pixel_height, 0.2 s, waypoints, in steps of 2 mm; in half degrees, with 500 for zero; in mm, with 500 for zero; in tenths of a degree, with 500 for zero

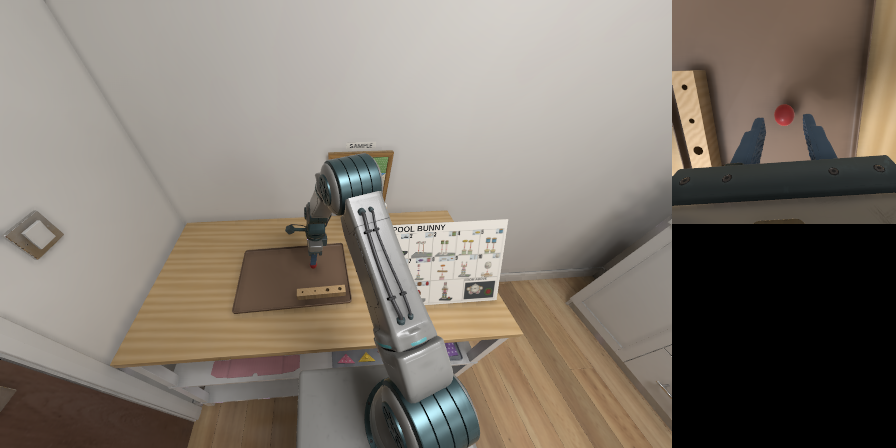R -91 732 569, -13 99 -3, -16 1 99, 42. Base. Camera 1562, 0 70 72, 100 0 0

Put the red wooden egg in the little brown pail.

R312257410 B500500500
